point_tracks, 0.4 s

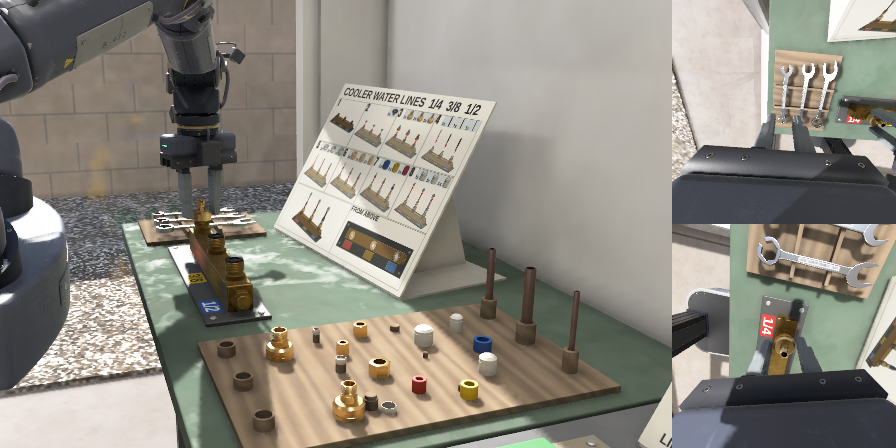R -217 -24 1145, -1 97 25, 80 -15 59, 37. L -265 -166 1328, -1 97 25, 35 24 -91, 24. Base. Camera 1131, 1 -97 -26
0: (197.1, 133.3, 1.114)
1: (183.7, 210.2, 1.128)
2: (215.7, 205.5, 1.162)
10: (190.2, 68.1, 1.297)
11: (194.7, 135.5, 1.308)
12: (190.8, 132.5, 1.347)
base: (0.000, 0.000, 0.000)

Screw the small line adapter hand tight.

0: (197.2, 133.8, 1.115)
1: (196.5, 212.6, 1.118)
2: (203.5, 204.5, 1.172)
